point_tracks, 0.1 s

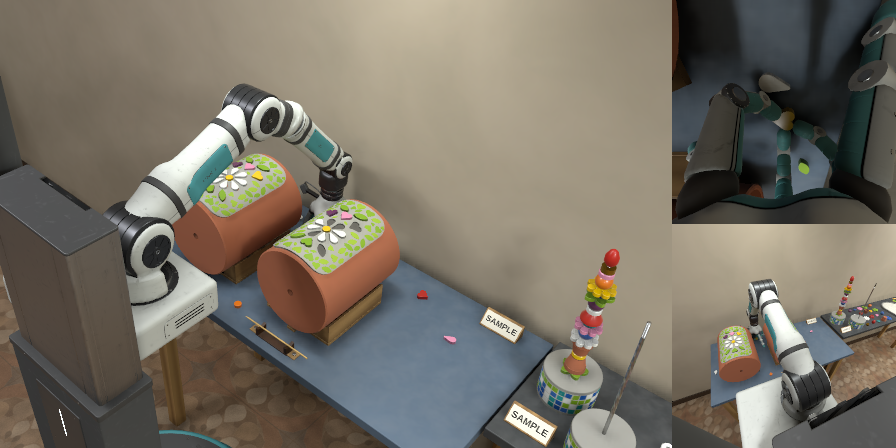R -25 41 2071, -9 79 61, 99 15 -4, 22, tips 0 -19 133, 111 -36 131, 11 16 133, -11 15 133, -113 -37 129. Base. Camera 1298, 4 -79 -61
0: (329.6, 203.0, 1.997)
1: (318.2, 236.9, 2.072)
2: (333.3, 239.2, 2.070)
3: (0.000, -0.019, 0.133)
4: (0.111, -0.036, 0.131)
5: (0.011, 0.016, 0.133)
6: (-0.011, 0.015, 0.133)
7: (-0.113, -0.037, 0.129)
base: (0.000, 0.000, 0.000)

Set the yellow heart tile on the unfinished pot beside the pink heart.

0: (329.7, 203.3, 1.998)
1: (319.7, 237.5, 2.072)
2: (332.0, 239.3, 2.070)
3: (0.000, -0.015, 0.133)
4: (0.113, -0.037, 0.129)
5: (0.009, 0.013, 0.133)
6: (-0.009, 0.012, 0.133)
7: (-0.113, -0.037, 0.128)
